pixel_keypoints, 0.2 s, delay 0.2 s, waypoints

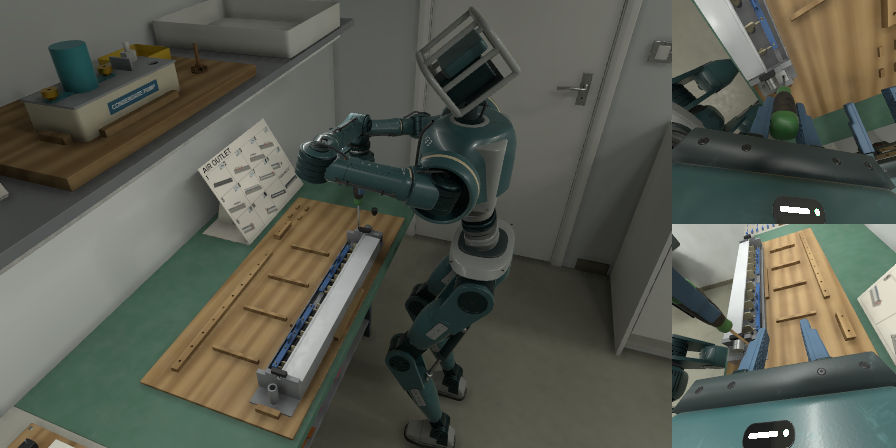R -12 -145 1608, -31 88 -36, -93 -19 32, 44. L 70 -112 1516, 2 83 56, -47 -48 74, 29. Base. Camera 1828, -3 -82 -58

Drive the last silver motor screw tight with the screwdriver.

R506387500 L522395501523444494520450508 B499501500
